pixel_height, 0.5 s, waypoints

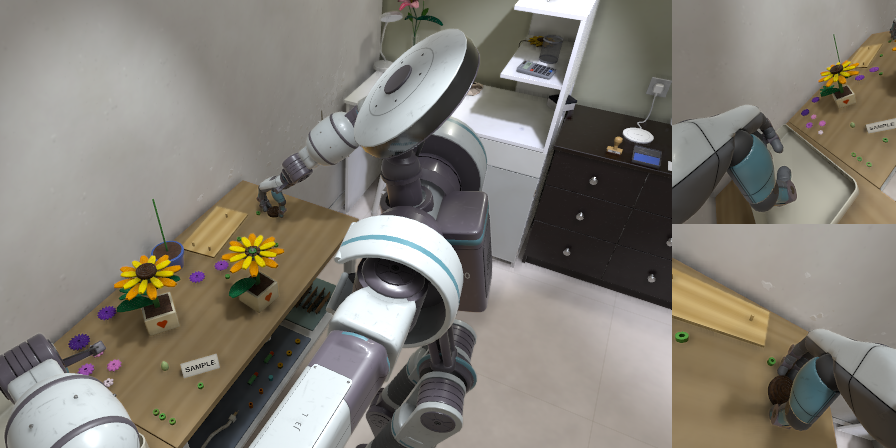R -237 1250 1577, 0 100 0, -78 0 62, 51, tips 21 19 153, 34 89 155, 9 92 155. L -532 918 586, 0 100 0, 67 0 -74, 14, tips 24 -34 133, 26 -82 135, 9 -54 93. Base. Camera 1271, 0 64 77, 100 0 0

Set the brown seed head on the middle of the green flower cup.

R272204039500500500482t500507500i500498499m500497499 L061392353t500500500i500500500m500500500 B500500500
